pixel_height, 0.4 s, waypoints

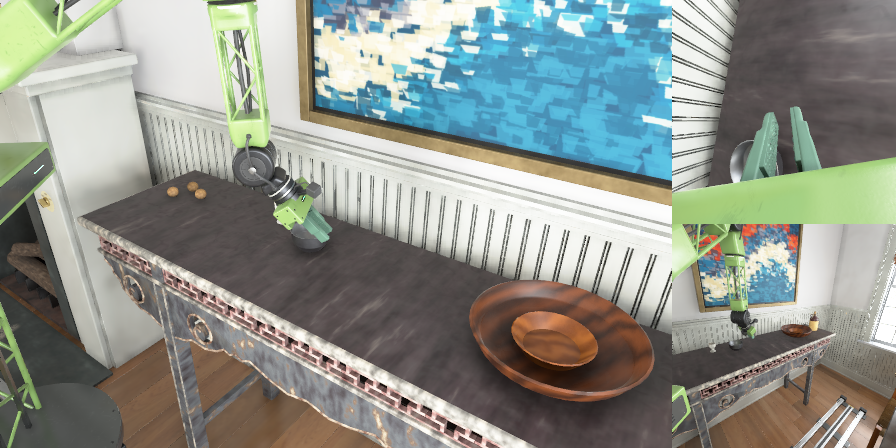R -21 598 1019, 62 78 2, -24 22 -95, 18. Base. Camera 688, 0 48 87, 100 1 0

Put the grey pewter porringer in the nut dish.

R301224090491478498500 B500500500
